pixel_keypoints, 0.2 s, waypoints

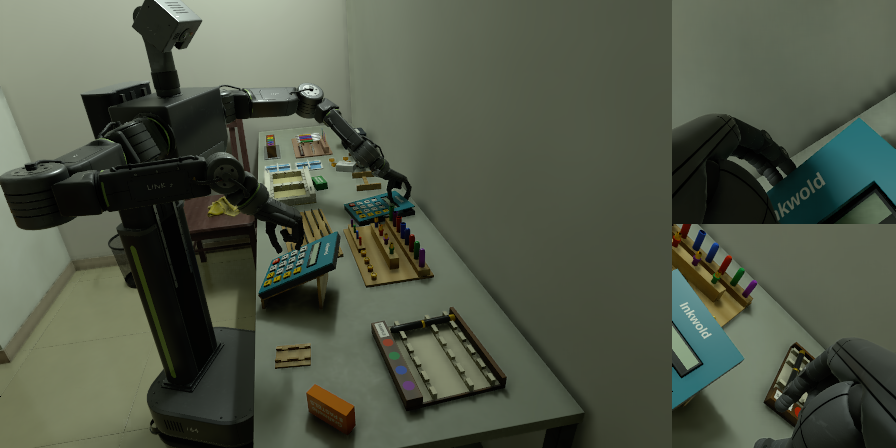R -97 46 870, 6 89 45, 98 -14 14, 14, tips 13 21 105, 13 58 106, 6 36 62, -8 33 55, -18 33 50. L 218 -89 1480, 14 89 43, -94 26 -23, 40, tips 13 -12 105, 20 -65 106, 5 -65 105, -9 -36 47, -18 -35 43. Base. Camera 640, -7 -89 -45

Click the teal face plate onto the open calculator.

R445451501443534500462530500t500500500i500500500m500500500r500500499l500500500 L559411500553463499571456501t500503500i500496500m500496500r500501501l501501501 B500500500
